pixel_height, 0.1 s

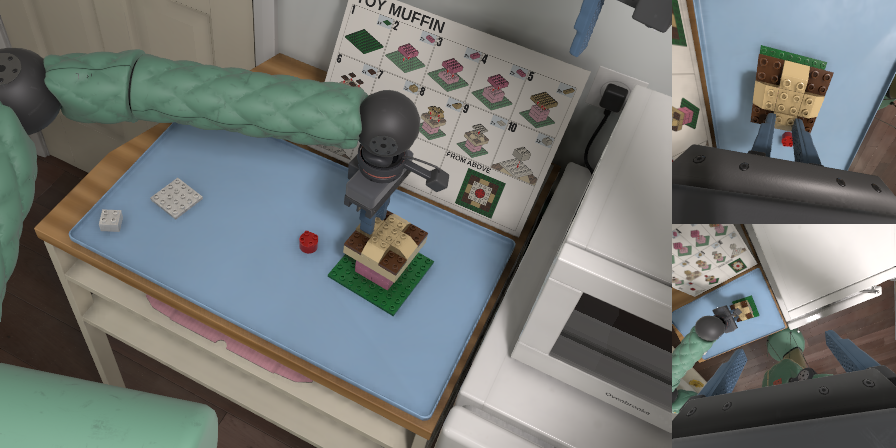R 316 498 578, 0 100 0, 79 0 -62, 110. L 105 958 742, 0 100 0, -57 0 -82, 24. Camera 1079, 4 79 61, 100 -5 0

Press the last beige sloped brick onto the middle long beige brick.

R636068581 L372220114500500500488
